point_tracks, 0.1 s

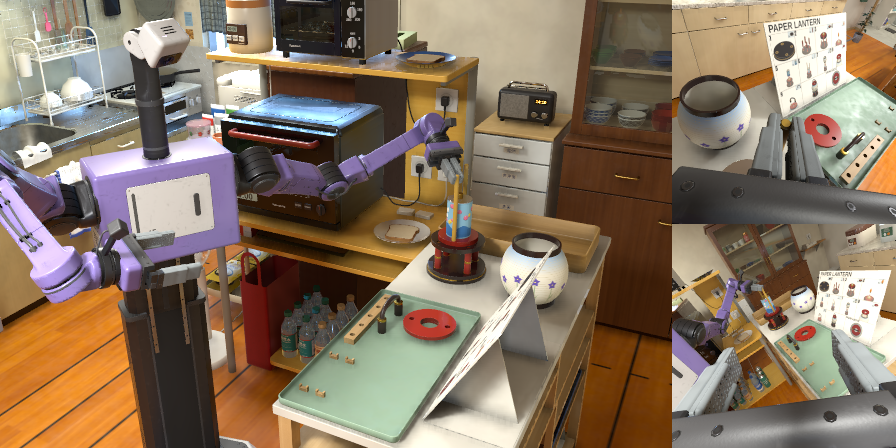R -278 54 1265, 77 -13 62, 58 53 -61, 94. L 330 -128 1946, 26 73 -63, -96 13 -25, 11. Base. Camera 1000, -2 -91 -41
0: (114.3, 264.4, 1.191)
1: (165.2, 236.0, 1.300)
2: (194.0, 271.5, 1.230)
10: (439.6, 147.4, 2.021)
11: (450.1, 177.1, 1.942)
12: (460.3, 175.8, 1.950)
base: (0.000, 0.000, 0.000)

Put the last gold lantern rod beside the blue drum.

0: (114.6, 264.4, 1.191)
1: (165.5, 236.0, 1.300)
2: (194.3, 271.6, 1.230)
10: (439.8, 147.6, 2.022)
11: (452.1, 177.1, 1.944)
12: (458.8, 176.2, 1.949)
